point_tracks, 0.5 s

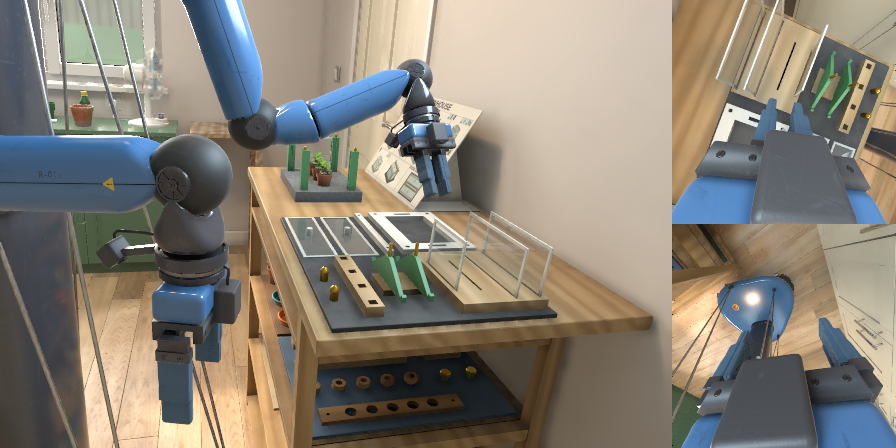R -152 165 551, -8 94 33, -5 32 -94, 94. L 189 -65 962, 17 97 -18, -89 8 -44, 22. Base. Camera 393, 8 -94 -33
0: (191.7, 275.2, 0.512)
1: (208.3, 347.6, 0.605)
2: (175.0, 412.9, 0.498)
10: (423.0, 127.9, 0.983)
11: (426.8, 188.7, 0.952)
12: (445.2, 187.6, 0.971)
base: (0.000, 0.000, 0.000)

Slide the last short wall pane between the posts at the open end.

0: (191.6, 275.2, 0.512)
1: (208.3, 347.5, 0.605)
2: (174.9, 412.9, 0.498)
10: (437.9, 142.9, 0.906)
11: (436.3, 208.3, 0.871)
12: (458.8, 208.0, 0.882)
